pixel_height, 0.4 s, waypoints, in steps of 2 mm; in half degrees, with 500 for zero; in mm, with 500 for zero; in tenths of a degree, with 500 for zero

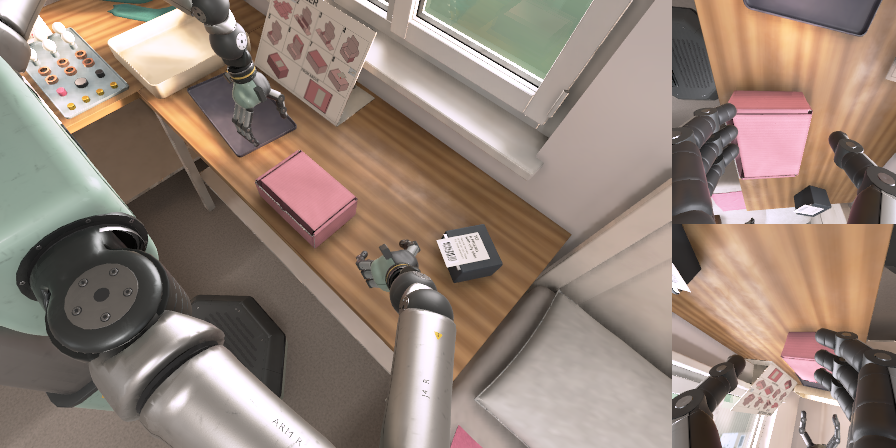R 131 760 345, -5 76 65, -86 29 -41, 70, tips 0 -49 145, 23 39 147, 0 39 147, -23 38 147. L -159 725 695, 22 97 -8, 72 -11 69, 92, tips 0 55 145, 23 -54 147, 0 -54 146, -23 -54 146. Base. Camera 1696, 3 87 49, 100 -3 0

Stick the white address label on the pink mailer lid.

R403251459474539454472t500515500i500488500m500487500r500488500 L258106492497501493508t500504499i500497500m500496500r500496500 B500500500
